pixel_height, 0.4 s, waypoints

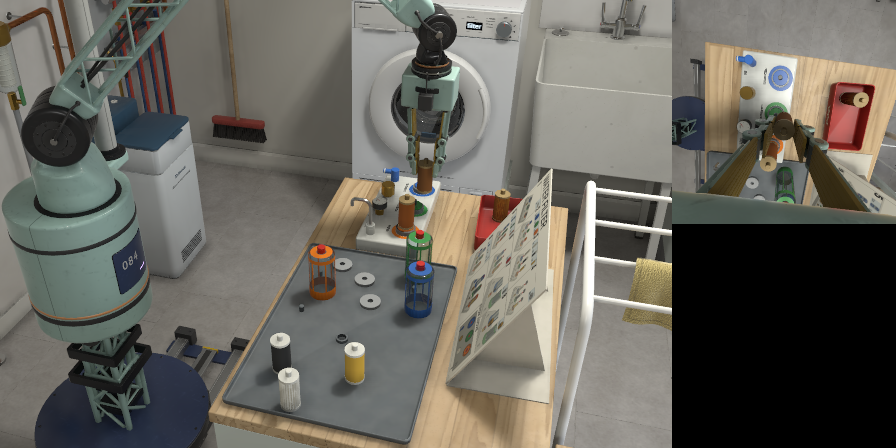R 204 863 1550, 0 100 0, 96 0 -30, 36. Base. Camera 1035, -1 55 83, 100 2 0

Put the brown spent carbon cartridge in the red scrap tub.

R491170170500500500491 B500500500
